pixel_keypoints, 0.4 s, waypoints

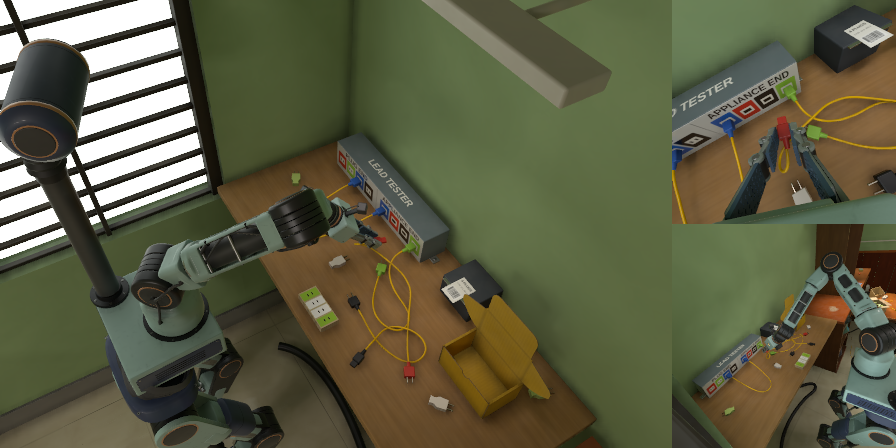R 101 41 1655, 60 33 73, 27 78 -57, 21. Base. Camera 1378, 1 -64 -76

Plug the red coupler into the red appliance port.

R515484529536496528539503535 B500500500
